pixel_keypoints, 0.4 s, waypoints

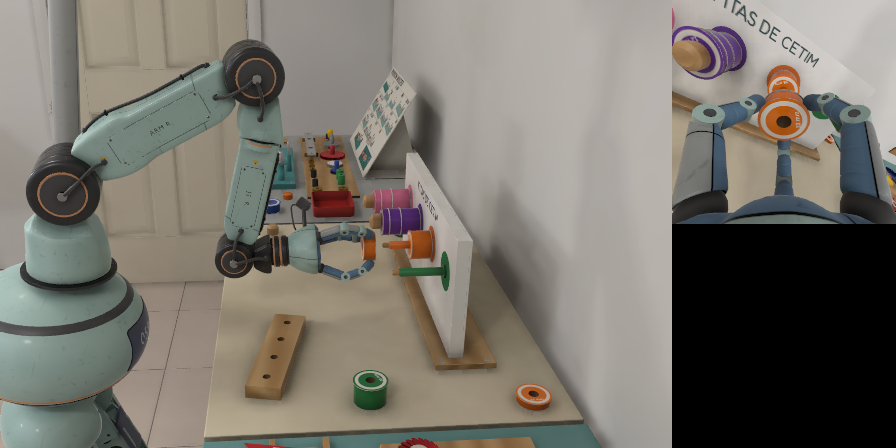R 57 42 1413, 100 -6 7, 9 38 -92, 51, tips 0 -33 146, 28 17 146, -30 17 146. Base. Camera 729, 1 -92 -38

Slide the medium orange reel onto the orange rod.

R473536500532521496536539506t500512496i485491495m515491495
